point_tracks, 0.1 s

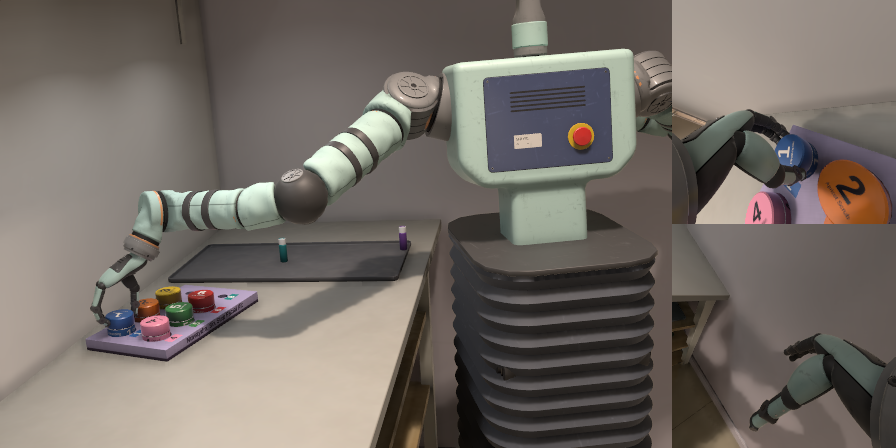R 499 -138 1888, 8 97 25, -6 -24 97, 81, tips 13 -10 103, 18 89 104, 3 90 105. L -393 166 1439, 7 96 25, 78 -21 59, 41, tips 13 -13 104, 21 -67 105, 5 -67 105. Base. Camera 544, -8 -96 -25
0: (543.7, 115.0, 1.858)
1: (551.4, 169.0, 1.839)
2: (537.8, 161.8, 1.937)
3: (0.013, -0.010, 0.103)
4: (0.018, 0.089, 0.104)
5: (0.003, 0.090, 0.105)
10: (109.3, 251.2, 1.408)
11: (134.4, 309.7, 1.456)
12: (102.7, 319.1, 1.421)
13: (0.013, -0.013, 0.104)
14: (0.021, -0.067, 0.105)
15: (0.005, -0.067, 0.105)
base: (0.000, 0.000, 0.000)

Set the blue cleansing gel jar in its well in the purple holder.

0: (543.6, 115.1, 1.859)
1: (551.3, 169.1, 1.840)
2: (537.8, 161.9, 1.937)
10: (110.0, 255.0, 1.410)
11: (131.2, 314.4, 1.454)
12: (107.4, 321.6, 1.427)
13: (0.016, -0.053, 0.089)
14: (0.018, -0.046, 0.100)
15: (0.005, -0.046, 0.098)
